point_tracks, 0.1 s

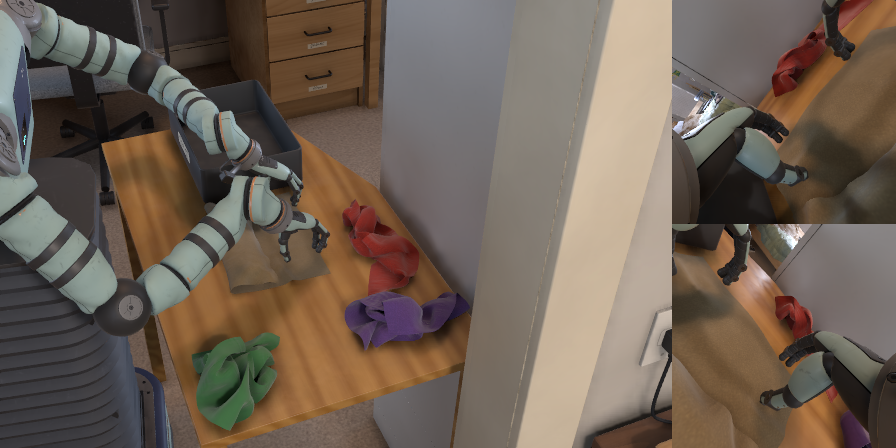R -65 51 1613, 3 77 64, 86 -34 37, 49, tips 12 8 105, 18 70 105, 3 70 105. L -117 -45 1733, 4 77 63, -98 14 -12, 49, tips 13 -9 105, 18 -70 105, 3 -69 105. Base. Camera 1877, 0 -78 -63
0: (297.2, 200.5, 1.536)
1: (285.1, 256.3, 1.600)
2: (316.8, 243.5, 1.626)
3: (0.012, 0.008, 0.105)
4: (0.018, 0.070, 0.105)
5: (0.003, 0.070, 0.105)
10: (273.0, 152.9, 1.657)
11: (261.2, 203.5, 1.729)
12: (294.4, 198.8, 1.737)
13: (0.013, -0.009, 0.105)
14: (0.018, -0.070, 0.105)
15: (0.003, -0.069, 0.105)
base: (0.000, 0.000, 0.000)

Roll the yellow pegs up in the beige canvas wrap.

0: (297.4, 205.2, 1.543)
1: (285.2, 260.6, 1.607)
2: (317.0, 247.6, 1.633)
4: (0.018, 0.069, 0.105)
10: (273.3, 157.3, 1.664)
11: (261.4, 207.6, 1.736)
12: (294.8, 202.9, 1.744)
13: (0.013, -0.008, 0.105)
14: (0.018, -0.071, 0.105)
15: (0.003, -0.070, 0.105)
